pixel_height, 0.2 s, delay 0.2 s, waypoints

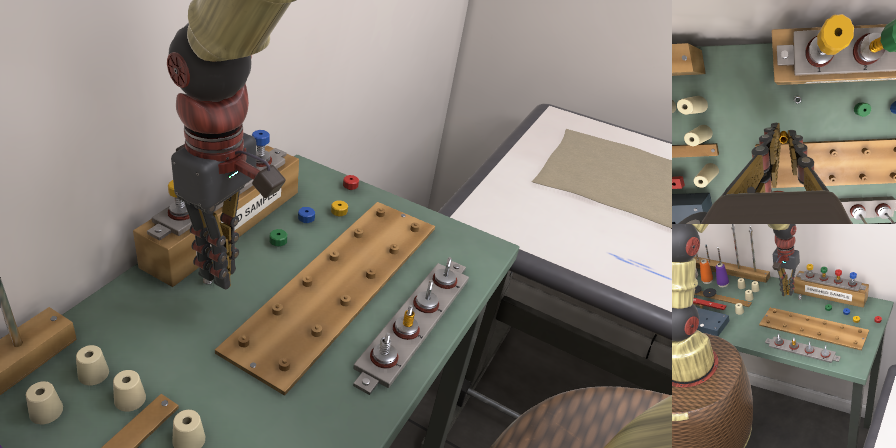R -109 543 612, 0 100 1, 55 0 84, 12. Camera 623, 4 60 80, 100 -7 0

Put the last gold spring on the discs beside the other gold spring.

R291259090499500500496
